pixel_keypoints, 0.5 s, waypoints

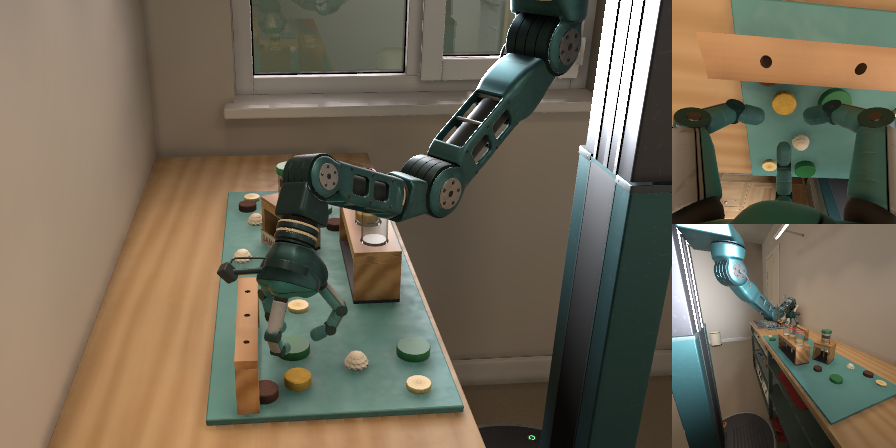R -62 171 1136, -1 91 41, 35 -38 86, 48, tips 0 -33 137, 28 16 137, -28 16 137. Base. Camera 703, 0 -92 -40

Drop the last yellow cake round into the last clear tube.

R459609519452731521469698516t500501499i499499500m501500500 B500500500
